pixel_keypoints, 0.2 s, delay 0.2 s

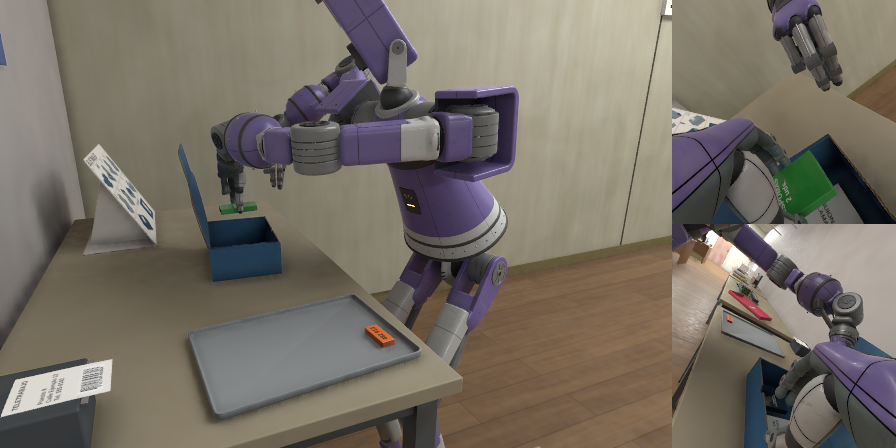R -169 -119 1310, -1 100 -6, -6 -6 -100, 34, tips 15 22 124, 23 71 125, 6 71 125, -10 40 66. L -262 -52 1194, 1 95 31, 32 29 -90, 51, tips 16 -11 124, 24 -77 125, 7 -76 125, -10 -41 60. Base. Camera 1230, -1 -96 -29

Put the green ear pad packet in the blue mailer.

R443378500443440503440436496t500500500i500500500m500499500r500500500 L399419506404489512401481501t500495500i500501500m500502499r500500500 B500500500
